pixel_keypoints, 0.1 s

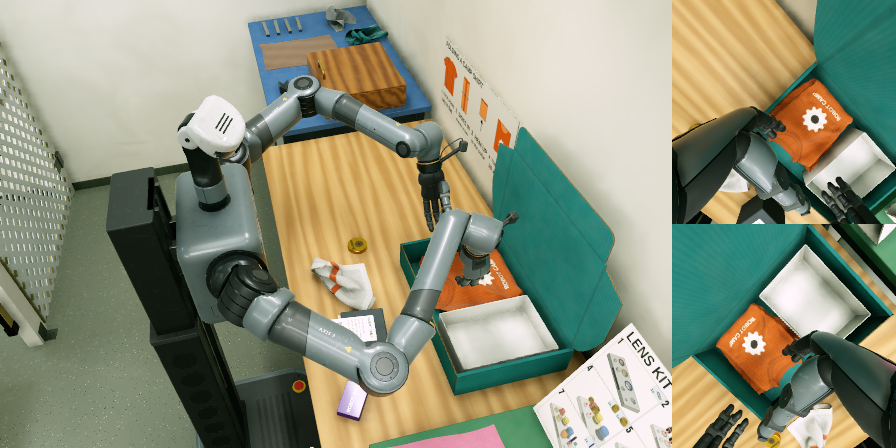R 319 71 1356, -18 -20 96, 30 92 25, 96, tips 17 -12 122, 29 105 124, 6 106 125, -18 106 121. L 288 -12 1444, 19 94 -27, -8 -26 -96, 96, tips 17 11 122, 29 -104 124, 6 -105 124, -18 -106 121. Base. Camera 1214, -6 -72 -69

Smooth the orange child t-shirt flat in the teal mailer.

R647563503622508501630571503t500499500i500501499m500500500r500500500 L596432499612483499606502494t500502499i500499500m500498500r500500500 B500500500
